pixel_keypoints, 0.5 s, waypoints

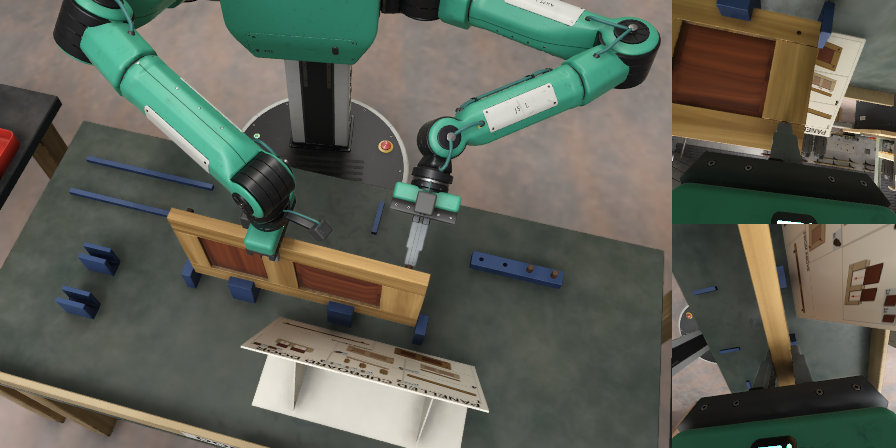R -102 39 1102, 1 45 89, -28 86 -43, 22. L 128 59 1094, -24 97 2, 96 24 -13, 0. Base. Camera 1244, -1 -47 -88

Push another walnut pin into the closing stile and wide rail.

R436478509444521503440537511 L591449503580554501568549501 B500500499
